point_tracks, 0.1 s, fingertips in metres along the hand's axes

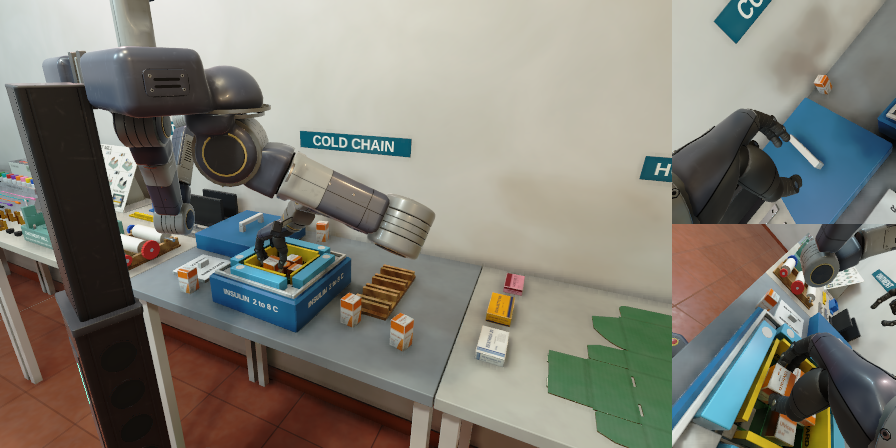R -167 99 1032, -3 87 49, -87 -26 42, 33, tips 15 23 124, 24 71 125, 6 71 126, -10 43 56, -22 41 51. L -345 -143 1297, 1 93 36, -74 25 -63, 48, tips 15 -15 124, 23 -78 125, 6 -78 125, -10 -40 66, -21 -39 60. Base. Camera 589, 0 -93 -36
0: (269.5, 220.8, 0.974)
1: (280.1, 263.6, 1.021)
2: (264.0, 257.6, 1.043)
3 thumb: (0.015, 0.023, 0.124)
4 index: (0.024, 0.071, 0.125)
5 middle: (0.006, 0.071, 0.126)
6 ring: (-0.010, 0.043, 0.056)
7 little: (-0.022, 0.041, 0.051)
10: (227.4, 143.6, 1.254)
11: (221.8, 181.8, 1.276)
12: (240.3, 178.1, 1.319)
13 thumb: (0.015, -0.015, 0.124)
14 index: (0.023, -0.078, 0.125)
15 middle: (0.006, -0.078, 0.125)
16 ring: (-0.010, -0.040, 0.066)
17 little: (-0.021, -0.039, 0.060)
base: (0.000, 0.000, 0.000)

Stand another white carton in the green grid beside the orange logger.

0: (269.0, 221.8, 1.001)
1: (278.0, 264.7, 1.038)
2: (266.7, 261.5, 1.056)
3 thumb: (0.017, 0.035, 0.121)
4 index: (0.023, 0.064, 0.124)
5 middle: (0.006, 0.065, 0.124)
7 little: (-0.021, 0.041, 0.051)
10: (227.5, 143.7, 1.255)
11: (222.0, 181.8, 1.277)
12: (240.5, 178.1, 1.320)
13 thumb: (0.015, -0.014, 0.124)
14 index: (0.023, -0.079, 0.125)
15 middle: (0.007, -0.078, 0.125)
16 ring: (-0.010, -0.040, 0.067)
17 little: (-0.021, -0.039, 0.059)
